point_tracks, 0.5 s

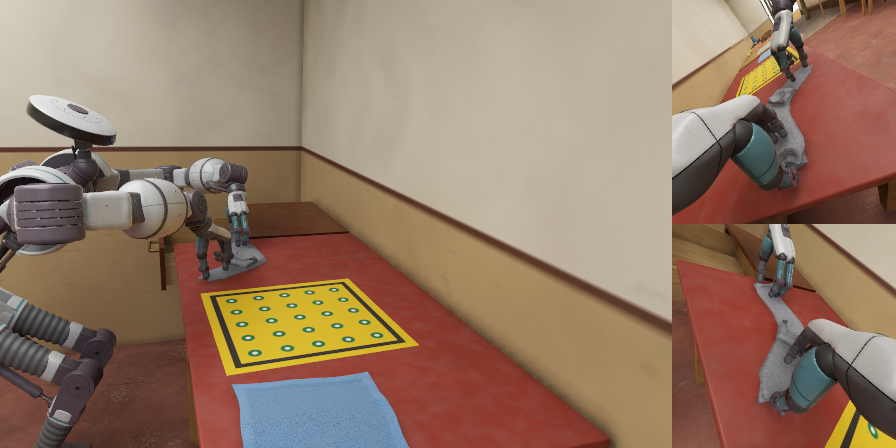R -361 135 1588, -2 96 29, 53 -23 82, 38, tips 21 18 153, 21 98 155, 9 54 93. L -350 53 1877, 1 99 17, -40 -15 90, 62, tips 22 -17 153, 30 -100 155, 6 -99 155. Base. Camera 1379, 4 -96 -26
0: (213.3, 229.7, 1.553)
1: (208.1, 270.7, 1.564)
2: (221.7, 264.9, 1.611)
3: (0.021, 0.018, 0.153)
4: (0.021, 0.098, 0.155)
5: (0.009, 0.054, 0.093)
10: (235.0, 204.5, 1.857)
11: (233.9, 236.0, 1.915)
12: (239.3, 240.0, 1.840)
13: (0.022, -0.017, 0.153)
14: (0.030, -0.100, 0.155)
15: (0.006, -0.099, 0.155)
base: (0.000, 0.000, 0.000)

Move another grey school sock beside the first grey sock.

0: (213.3, 231.0, 1.554)
1: (208.7, 271.8, 1.567)
2: (221.2, 266.4, 1.611)
3: (0.022, 0.022, 0.153)
4: (0.021, 0.095, 0.155)
10: (235.1, 205.5, 1.858)
11: (234.1, 237.1, 1.912)
12: (239.2, 240.9, 1.843)
13: (0.021, -0.021, 0.153)
14: (0.030, -0.098, 0.155)
15: (0.006, -0.098, 0.155)
